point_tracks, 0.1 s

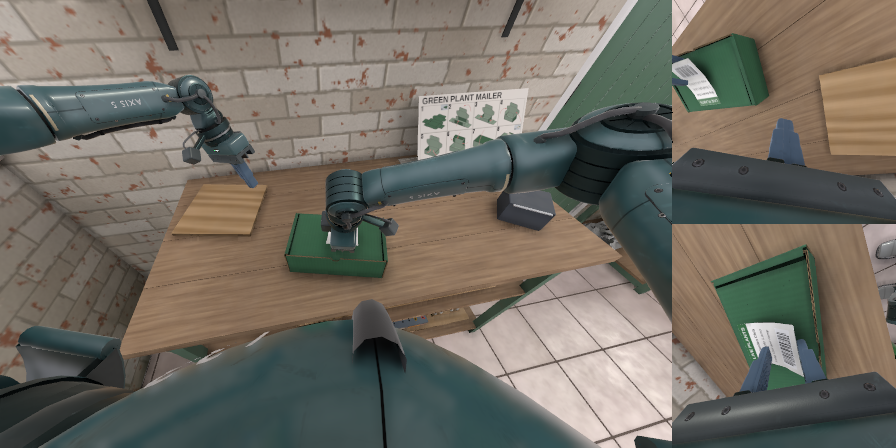R 18 32 536, 1 37 93, -7 93 -37, 36. L -215 -107 571, 30 65 70, -83 -18 52, 0. Base. Head 8 48. Camera 533, 0 -67 -74
0: (343.6, 216.6, 0.424)
1: (343.1, 225.6, 0.546)
2: (341.8, 247.9, 0.525)
10: (219.7, 137.8, 0.487)
11: (248.0, 180.8, 0.576)
12: (253.0, 181.4, 0.565)
base: (0.000, 0.000, 0.000)
head: (0.135, 0.835)

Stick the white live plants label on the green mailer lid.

0: (343.9, 208.5, 0.436)
1: (343.1, 225.2, 0.555)
2: (341.7, 247.7, 0.524)
